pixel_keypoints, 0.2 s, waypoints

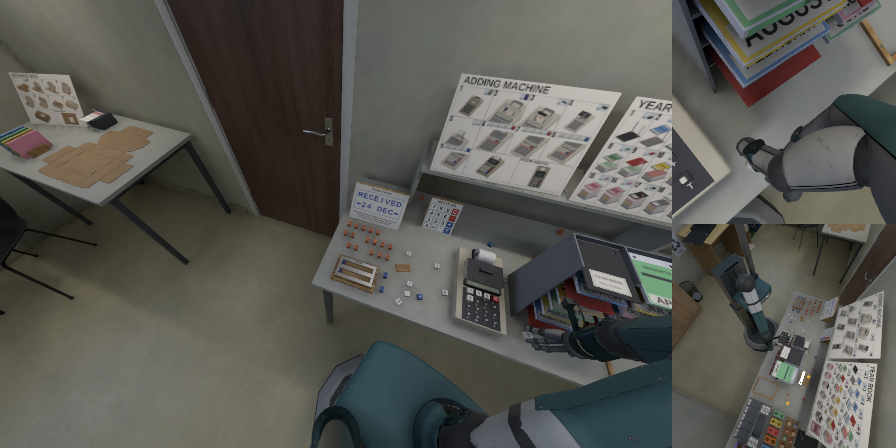R 582 356 671, -54 40 74, 83 41 39, 0, tips 54 49 115, 20 48 121, 5 37 105. Base. Camera 851, 0 -59 -81

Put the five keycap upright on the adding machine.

R719656532668648546671651543t499500500i500499500m500500500 B499500500
